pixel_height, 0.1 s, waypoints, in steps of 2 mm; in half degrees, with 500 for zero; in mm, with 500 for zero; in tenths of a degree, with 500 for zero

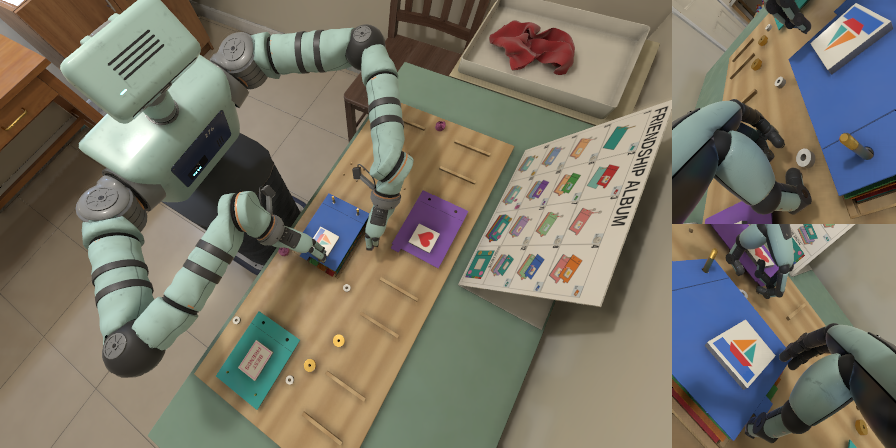R -156 698 210, 1 100 0, 91 -1 -41, 64, tips 12 1 104, 18 77 106, 3 78 105. L 4 738 251, 0 100 0, 28 0 96, 15, tips 14 -20 91, 14 -59 92, 5 -37 62. Base. Camera 1551, -12 93 36, 99 13 0

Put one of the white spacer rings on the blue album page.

R307249426500500500498t501495500i498506500m500478492 L374235407501498500501t500500500i500501500m500500500 B500499500
